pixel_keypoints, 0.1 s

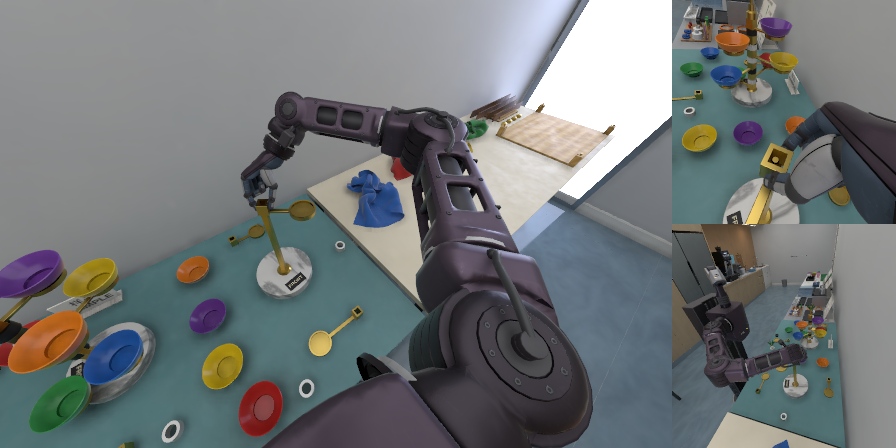R -161 -41 495, 9 94 34, -100 7 6, 9, tips 12 24 104, 13 54 105, 6 38 53, -8 36 47, -18 35 43. Base. Head -37 49. Camera 650, 0 -65 -76

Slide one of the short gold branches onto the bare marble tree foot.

R415389505431472505422474504t505535482i507468482m500500501r500500500l500500500 B500500500
